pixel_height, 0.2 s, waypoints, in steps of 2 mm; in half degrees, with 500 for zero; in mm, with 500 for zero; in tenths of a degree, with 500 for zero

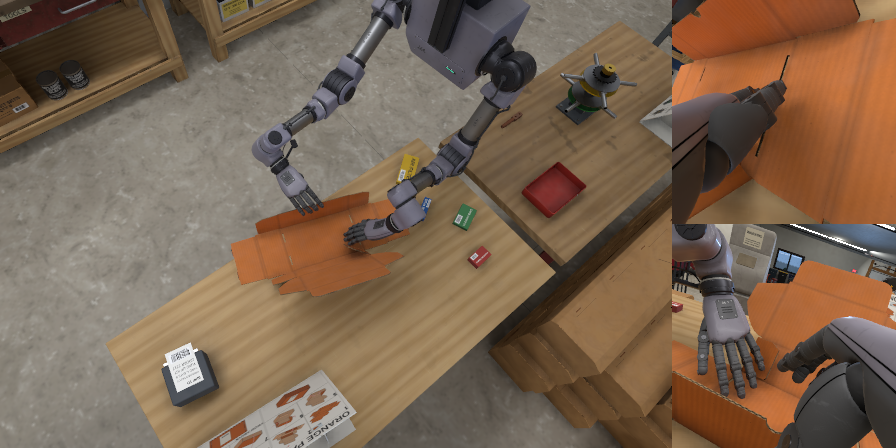R -16 1278 706, 50 85 -15, 40 -39 -83, 82, tips 15 -2 125, 25 96 127, 5 93 125, -15 90 121, -38 93 108. L 205 1384 596, 8 96 -26, 95 -16 -29, 29, tips 56 -104 74, 30 -143 97, 5 -153 102, -20 -145 97, -45 -123 83. Base. Camera 2190, 4 90 43, 100 -5 0

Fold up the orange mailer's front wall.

R314199449501500500497t500504500i501508498m500495500r500495500l501497501 L376242397499501492485i500502503m500513512r500500500l501501502 B500500500
